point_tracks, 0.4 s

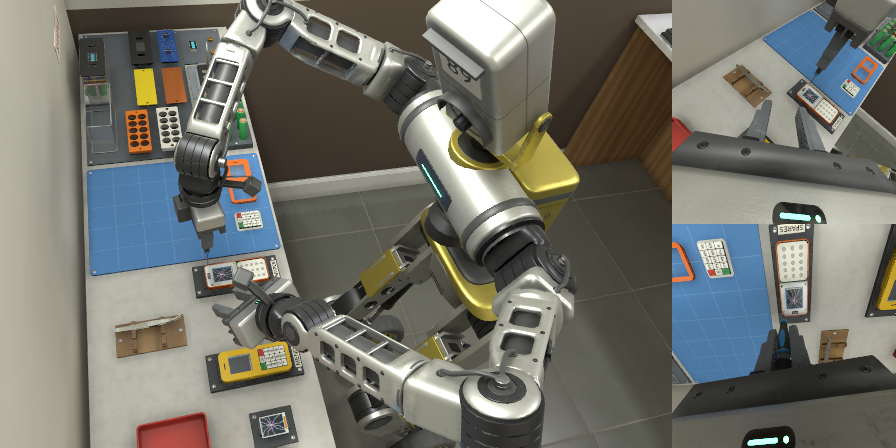R -236 23 1085, -12 61 78, 40 75 -52, 16. L -172 128 980, -65 -5 76, 65 -55 53, 34. Base. Camera 1006, 12 -61 -78
0: (200.4, 192.9, 0.991)
1: (201.3, 228.5, 1.094)
2: (206.9, 243.7, 1.076)
10: (271.4, 313.2, 0.890)
11: (241.4, 291.3, 0.995)
12: (216.6, 311.8, 0.966)
base: (0.000, 0.000, 0.000)

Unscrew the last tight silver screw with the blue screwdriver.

0: (200.7, 192.2, 0.991)
1: (207.7, 231.4, 1.091)
2: (200.7, 238.8, 1.079)
10: (271.5, 313.1, 0.890)
11: (241.4, 291.2, 0.995)
12: (216.7, 311.7, 0.966)
